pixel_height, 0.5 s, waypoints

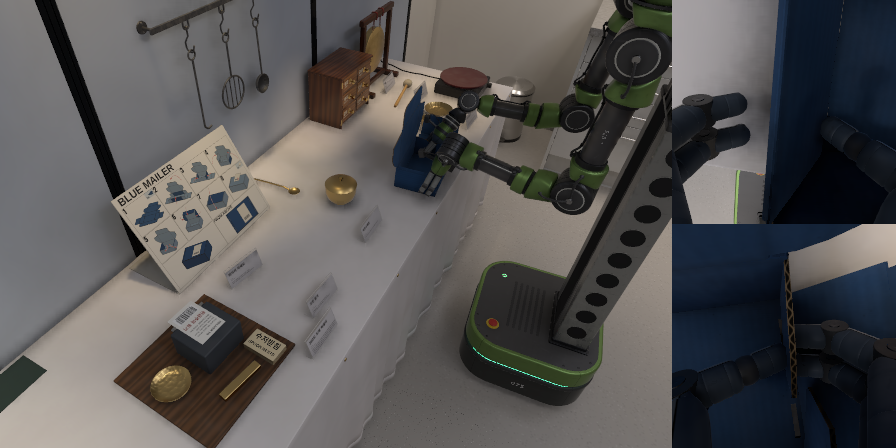R 338 979 1488, -40 87 30, 46 -9 88, 0, tips 0 -4 125, 12 10 131, -12 9 130. L 316 978 1268, -28 95 12, 40 0 92, 50, tips 0 35 134, 12 -34 138, -12 -31 134. Base. Camera 1006, 1 67 74, 100 -1 0

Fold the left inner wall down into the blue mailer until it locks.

R424152018499500499500t500504499i500494498m500492497 L426185031500500500497t500497499i500501499m500500500 B500500500
